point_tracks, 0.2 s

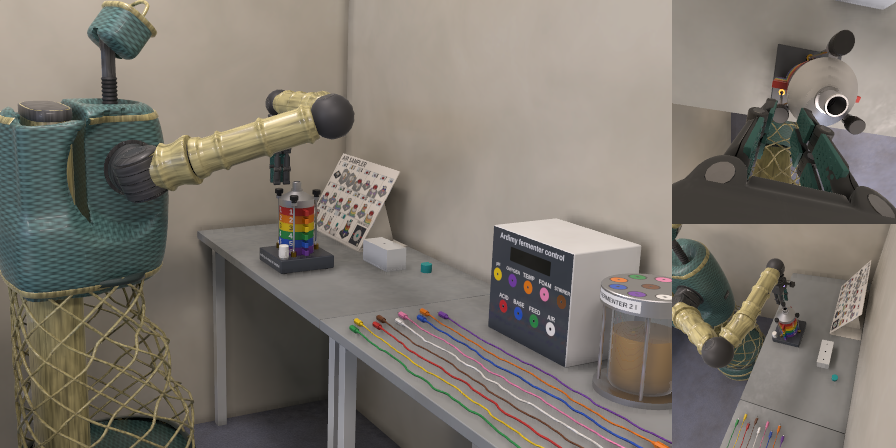R -175 -145 2788, -1 97 23, 33 22 -92, 30. Base. Camera 780, 2 -97 -23
0: (278.9, 138.5, 2.761)
1: (276.8, 175.4, 2.811)
2: (281.0, 178.1, 2.765)
base: (0.000, 0.000, 0.000)

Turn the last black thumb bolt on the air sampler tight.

0: (278.3, 139.8, 2.766)
1: (275.7, 176.6, 2.815)
2: (281.0, 179.3, 2.771)
